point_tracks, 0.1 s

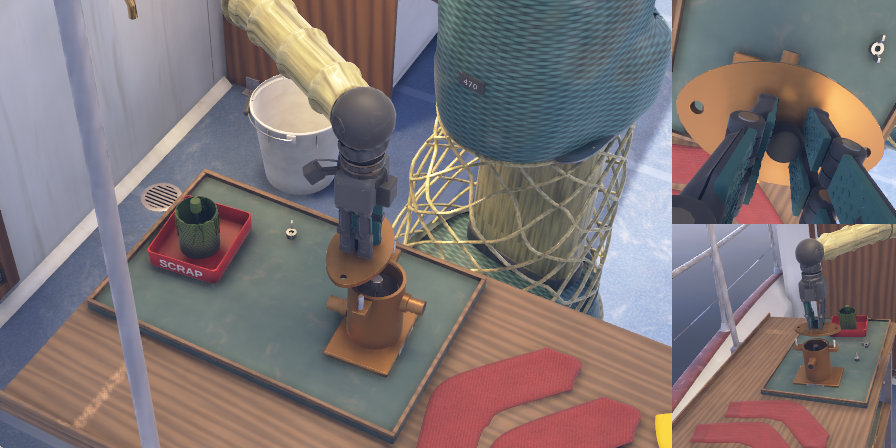R 37 21 1677, 0 71 71, 41 -64 65, 21. Camera 2259, 1 -70 -71
0: (361.2, 177.8, 1.592)
1: (354.3, 245.7, 1.664)
2: (365.1, 228.0, 1.690)

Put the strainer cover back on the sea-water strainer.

0: (376.1, 187.0, 1.588)
1: (371.0, 250.0, 1.667)
2: (376.3, 241.3, 1.680)
